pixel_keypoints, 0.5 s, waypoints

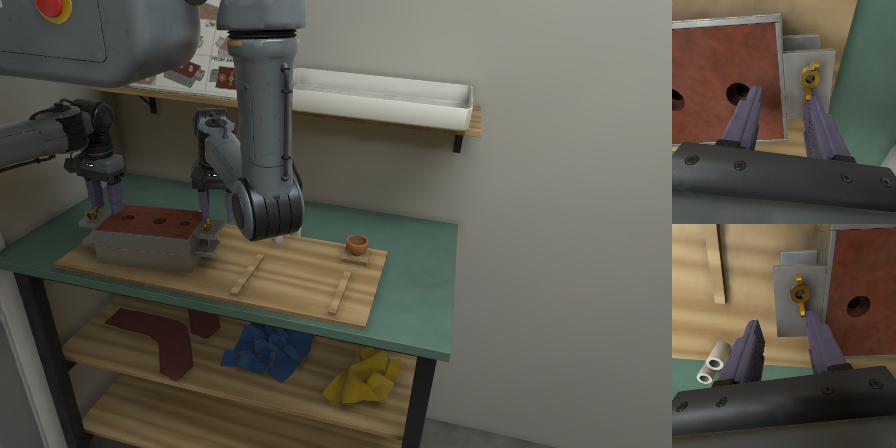R -270 -22 1127, -5 88 47, -100 -3 -6, 44. L -527 -43 1136, -5 88 47, -94 -20 28, 44. Base. Camera 651, 5 -88 -47

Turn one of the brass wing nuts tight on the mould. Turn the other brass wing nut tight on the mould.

R390418482405492485379491482 L265405475264477474286484478 B500500500
